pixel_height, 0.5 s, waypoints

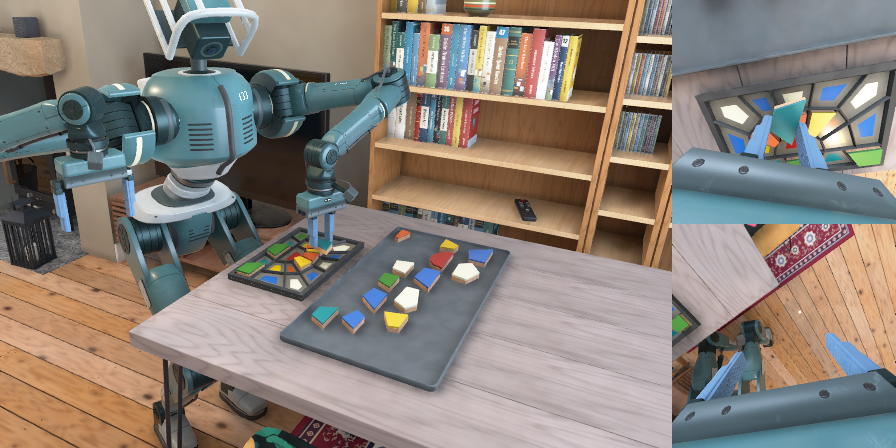R -438 413 982, 0 100 0, -74 0 -67, 110. L -22 558 1217, 1 100 -1, -77 0 -64, 34. Base. Camera 621, 1 39 92, 100 -2 0

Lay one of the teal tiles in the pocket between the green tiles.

R098216208 L275241059502608500490 B500500500
